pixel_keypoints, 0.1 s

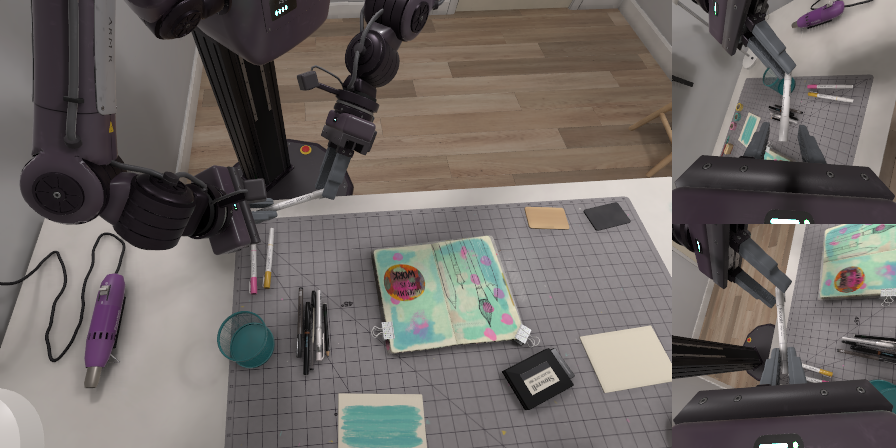R -112 -23 579, 39 -5 92, 33 94 -9, 10. L -16 -61 602, -34 90 25, -27 -35 89, 40. Camera 718, 1 -47 -88

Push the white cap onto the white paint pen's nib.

R378479500428468499432486500 L519335500
